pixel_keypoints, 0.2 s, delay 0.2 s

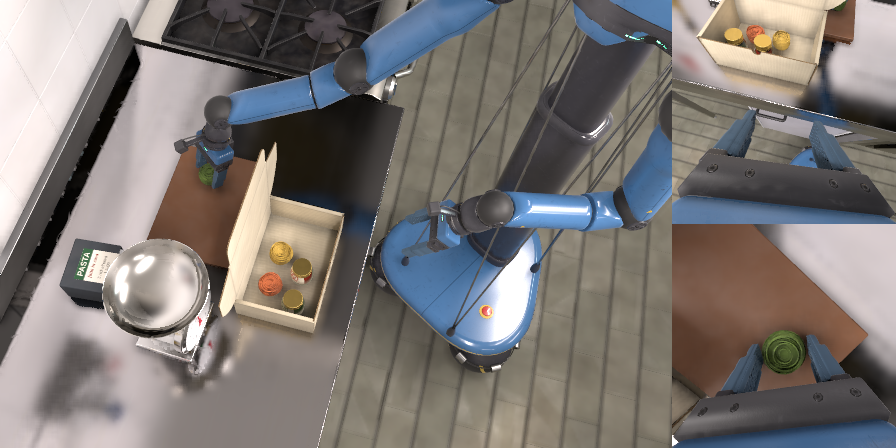R -317 -129 1760, -26 55 79, -61 -73 31, 63. L 171 26 1598, -71 26 66, 14 -86 49, 76. Base. Camera 2469, 5 -42 -90

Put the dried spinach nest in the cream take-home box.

R379376500382438501366407499 L616495500 B500500500
